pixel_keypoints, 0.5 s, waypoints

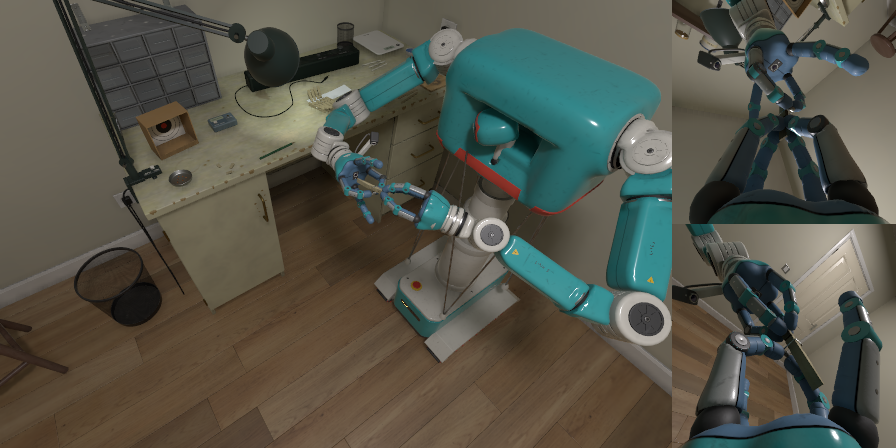R 81 -63 755, 48 63 -61, -88 31 -37, 6, tips 0 -9 111, 76 0 122, 0 10 111, -75 0 122. L 106 -63 738, -90 -39 16, -13 63 77, 4, tips 0 8 123, 5 0 122, 0 -9 123, -5 0 123. Camera 1540, 1 -64 -77

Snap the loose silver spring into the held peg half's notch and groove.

R518408509542454496533456502t500505497i500500500m500493495r500500500 L604487500548457497551449503t498477483i470496473m497536466r535496466
